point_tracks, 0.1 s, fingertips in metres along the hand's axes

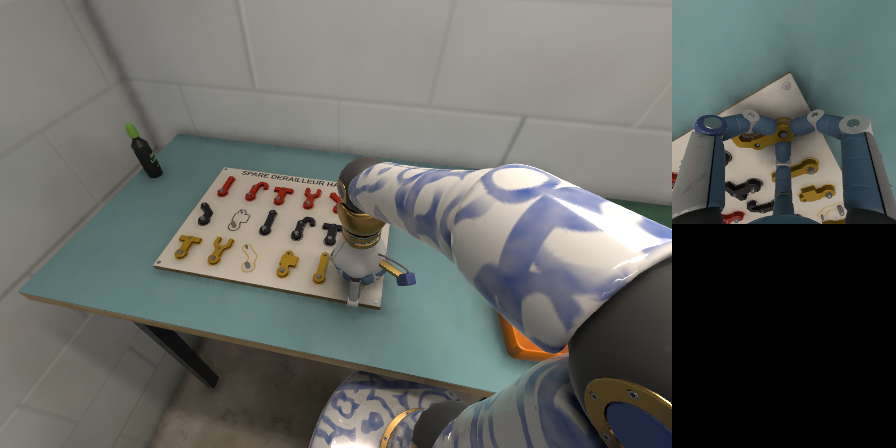R 40 118 585, 0 67 74, -95 24 -22, 18, tips 0 -17 131, 14 7 131, -15 8 131. Base. Camera 1509, 0 -67 -74
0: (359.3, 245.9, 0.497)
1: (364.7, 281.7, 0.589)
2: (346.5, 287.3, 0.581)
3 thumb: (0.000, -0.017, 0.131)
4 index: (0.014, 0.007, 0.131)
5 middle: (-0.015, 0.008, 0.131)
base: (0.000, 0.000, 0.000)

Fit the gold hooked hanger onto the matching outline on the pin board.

0: (358.9, 246.7, 0.498)
1: (360.9, 283.3, 0.589)
2: (349.8, 286.7, 0.584)
3 thumb: (0.000, -0.009, 0.126)
4 index: (0.005, 0.002, 0.125)
5 middle: (-0.005, 0.000, 0.124)
